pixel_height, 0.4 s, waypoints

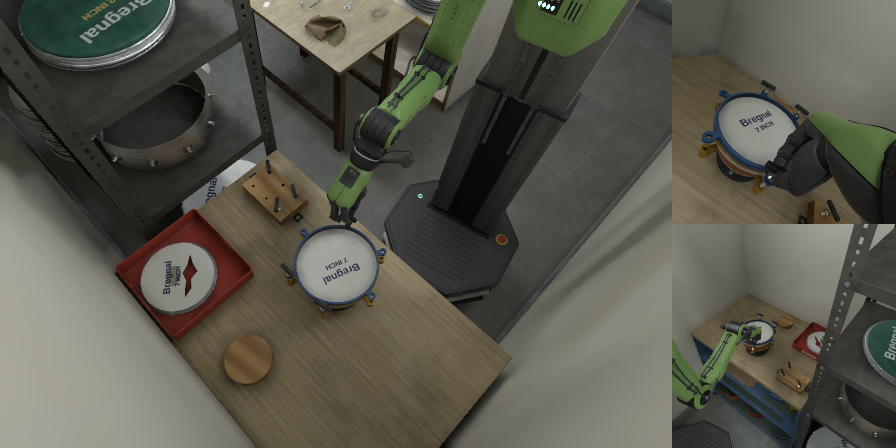R 30 943 507, -1 100 -6, -67 -5 -74, 6, tips 16 36 124, 23 56 126, 6 57 125, -10 43 56. Base. Camera 1116, 0 89 46, 100 0 0

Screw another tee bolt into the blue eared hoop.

R347214173500500500512t500493500i500507500m500507500r500498502 B500500500
